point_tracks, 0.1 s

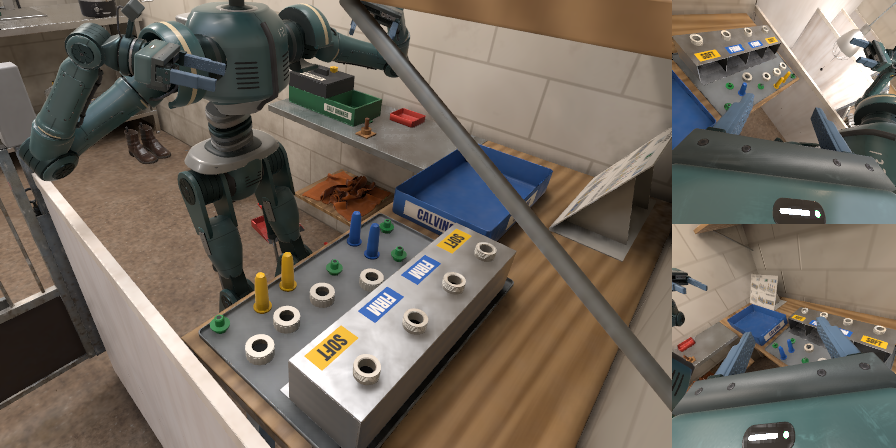R -220 -267 774, 97 18 18, 5 57 -82, 87. L 84 -455 1039, -27 88 -38, -93 -34 -12, 81. Base. Camera 690, 5 -81 -58
0: (143.4, 58.1, 0.752)
1: (218.4, 66.7, 0.817)
2: (207.3, 83.9, 0.730)
10: (381.0, 1.2, 1.085)
11: (350.2, 27.0, 1.033)
12: (388.9, 43.2, 1.045)
base: (0.000, 0.000, 0.000)

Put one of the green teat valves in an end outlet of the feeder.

0: (143.5, 58.2, 0.752)
1: (217.2, 68.7, 0.806)
2: (208.9, 81.6, 0.741)
10: (381.4, 11.2, 1.095)
11: (359.5, 44.0, 1.049)
12: (389.1, 55.3, 1.069)
